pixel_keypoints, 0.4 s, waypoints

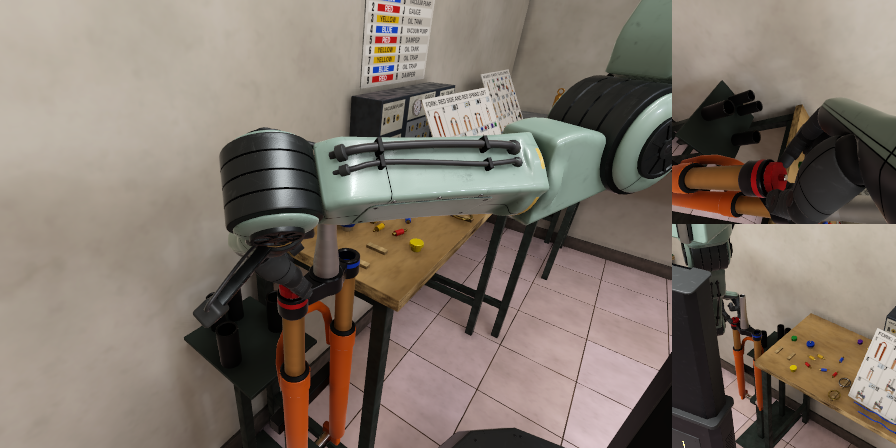R -64 82 507, 34 62 71, -66 -38 65, 16, tips 17 31 148, 20 81 150, 8 52 80, -13 49 72. Base. Camera 622, 3 -88 -48

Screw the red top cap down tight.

R404487570454590508454576498t506518496i502484496m500501496r500502496 B500500500
